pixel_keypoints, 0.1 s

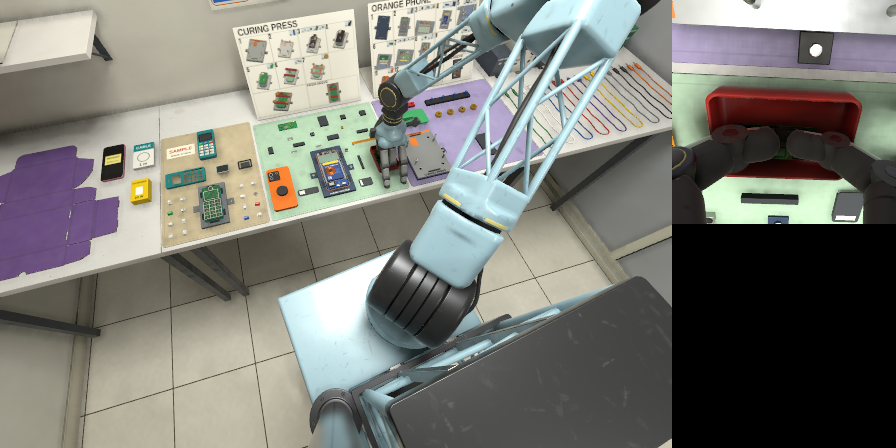R 169 -234 1042, 0 46 89, 27 85 -45, 5, tips 0 -16 158, 30 111 167, 0 12 160, -30 113 167. Base. Camera 831, 0 -46 -89

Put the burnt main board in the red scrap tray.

R552363501545398499547403503t500501500i500500500m500499500r500501500 B500500500
